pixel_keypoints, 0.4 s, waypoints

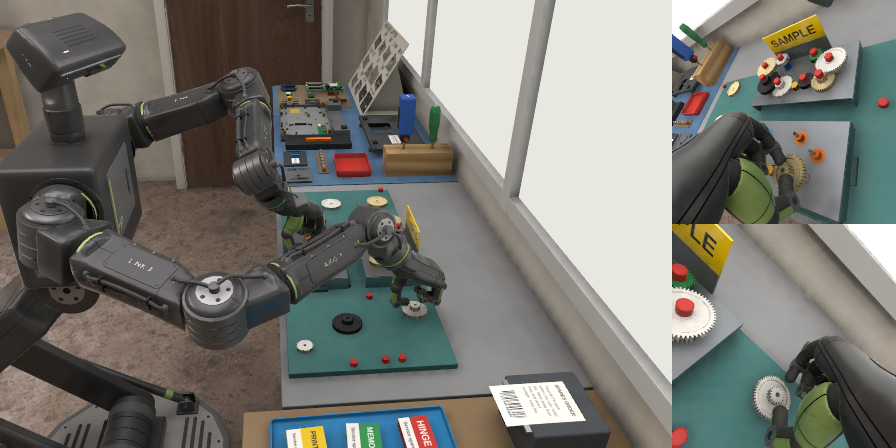R 152 155 1126, -2 87 49, 96 -12 25, 16, tips 17 25 107, 17 68 108, 6 43 74, -10 40 66, -21 39 59. L -63 50 1203, -2 87 49, -70 34 -63, 3, tips 18 -33 106, 18 -58 108, 6 -45 63, -11 -43 56, -22 -42 51. Base. Camera 715, 2 -87 -49

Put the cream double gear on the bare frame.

R584539501569622500588617501t500500500i500500500m500500499r500500500l500500500 L468459501466540502471536499t501495498i501506497m500500501r500500500l500500500 B500500500
